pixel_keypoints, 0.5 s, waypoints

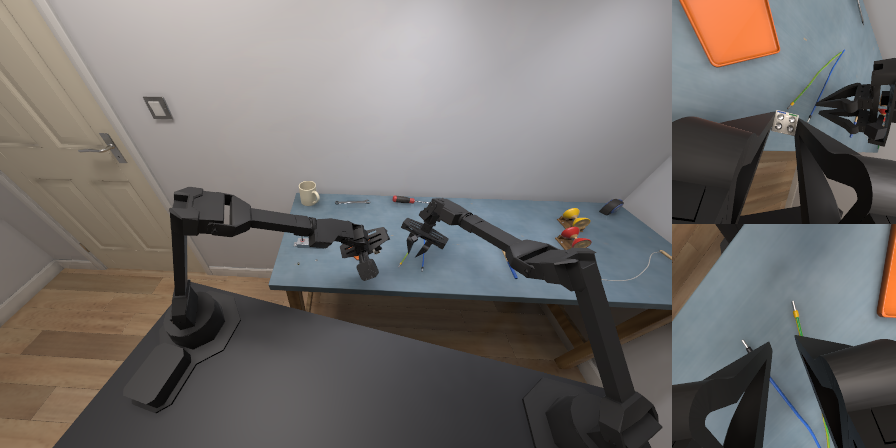R 277 101 842, -19 78 59, -80 -47 37, 23. L 129 85 769, 52 31 80, 83 -41 -38, 19. Camera 712, 0 -73 -68

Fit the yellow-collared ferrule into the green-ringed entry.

R580507529580549522569542529 L522523504543535502535539498
